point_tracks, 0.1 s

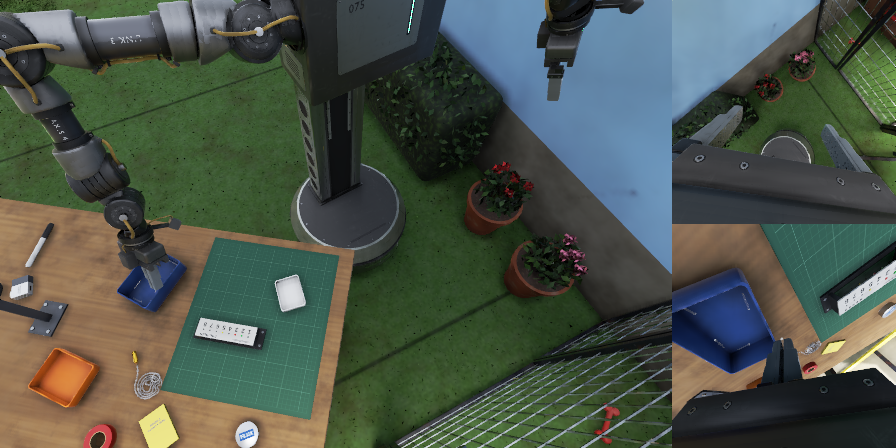R -437 144 834, 3 86 52, 85 25 -47, 2. L 463 -316 707, 44 34 83, -37 91 -18, 110. Base. Camera 883, -3 -45 -89
0: (138.4, 241.5, 0.772)
1: (152.0, 280.9, 0.839)
2: (157.6, 283.9, 0.828)
10: (567.3, 21.2, 0.607)
11: (552.0, 96.3, 0.695)
12: (567.6, 43.7, 0.719)
base: (0.000, 0.000, 0.000)

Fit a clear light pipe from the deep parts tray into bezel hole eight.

0: (146.1, 244.9, 0.766)
1: (157.9, 284.2, 0.833)
2: (160.8, 289.4, 0.817)
10: (567.3, 21.1, 0.607)
11: (552.0, 96.2, 0.695)
12: (567.6, 43.6, 0.719)
